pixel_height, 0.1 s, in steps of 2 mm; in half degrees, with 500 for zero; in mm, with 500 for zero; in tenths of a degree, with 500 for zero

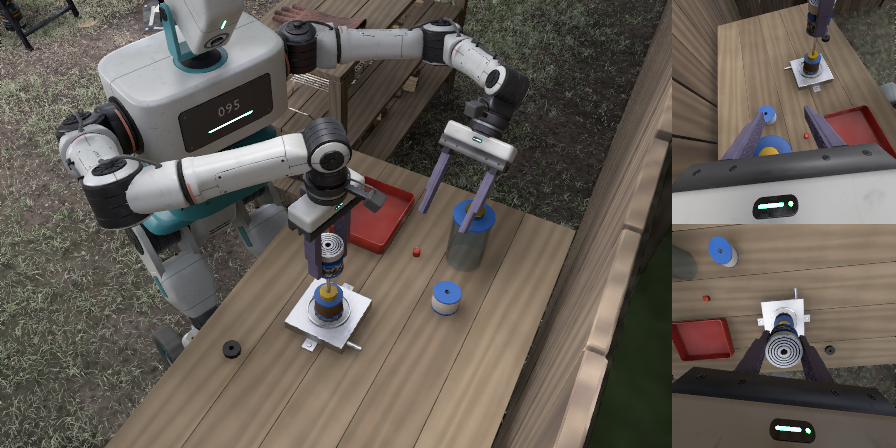R -13 844 675, 0 100 0, -67 0 -74, 53. L 202 859 789, -40 74 -55, -81 0 59, 74. Base. Camera 1819, 0 74 67, 100 0 0

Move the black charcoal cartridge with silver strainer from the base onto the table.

R327249500500500500497 L419229473503500498500 B500500500
